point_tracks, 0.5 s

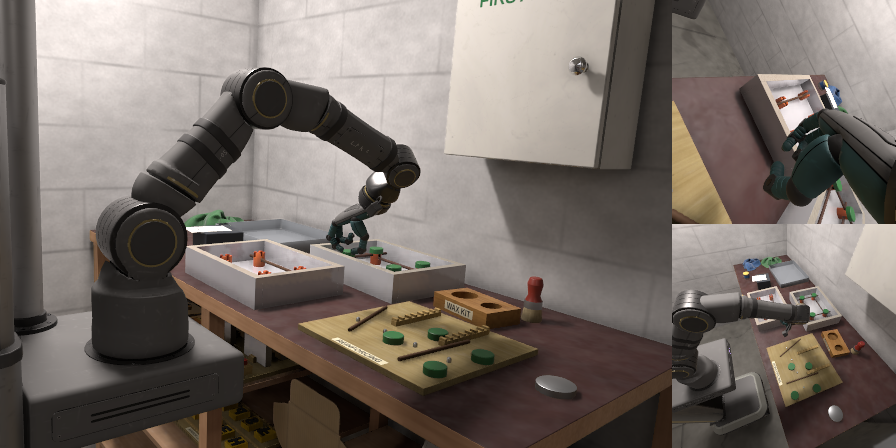R 24 60 1157, 1 95 30, -83 -16 53, 8, tips 15 25 90, 15 55 91, 5 37 62. Camera 1199, 6 -98 -17
0: (346.6, 195.2, 1.121)
1: (352.9, 254.4, 1.150)
2: (341.1, 251.8, 1.165)
3: (0.015, 0.025, 0.090)
4: (0.015, 0.055, 0.091)
5: (0.005, 0.037, 0.062)

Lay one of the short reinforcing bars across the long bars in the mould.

0: (370.8, 237.1, 1.092)
1: (375.1, 298.4, 1.113)
2: (361.7, 295.5, 1.126)
3: (0.015, 0.024, 0.090)
4: (0.015, 0.054, 0.091)
5: (0.005, 0.036, 0.062)
